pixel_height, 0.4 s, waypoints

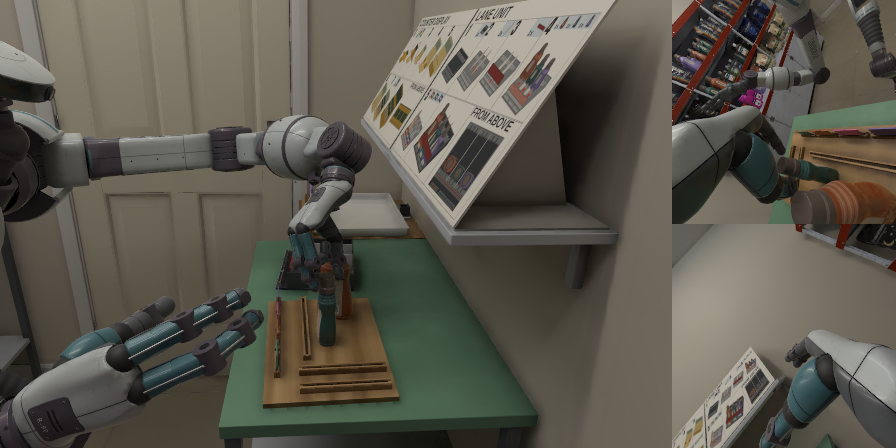R -137 257 421, 57 -17 80, 72 -36 -59, 119, tips 21 -14 152, 30 130 154, 6 130 155. L -11 402 786, 26 92 -30, 64 7 76, 26, tips 22 -26 153, 22 -90 155, 9 -54 93. Camera 548, 1 36 93, 100 -2 0

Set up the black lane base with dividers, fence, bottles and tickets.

L325274146500500500490t500494500i501509500m500500500
